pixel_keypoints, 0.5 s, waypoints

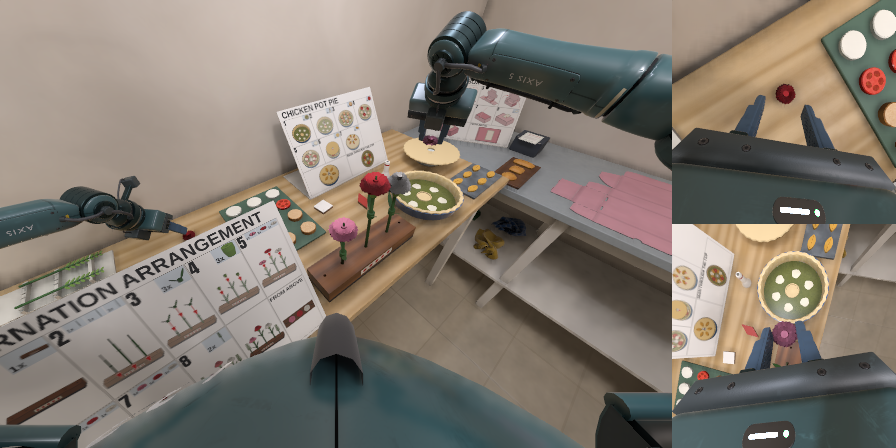R 225 -206 532, 22 28 93, 90 31 -31, 32. L -460 15 637, 5 25 97, 100 7 -7, 51. Base. Head 0 46. Camera 533, 0 -70 -72

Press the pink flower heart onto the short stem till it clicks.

R605306500585364497604370503 L302491521351509517328506517 B500500500
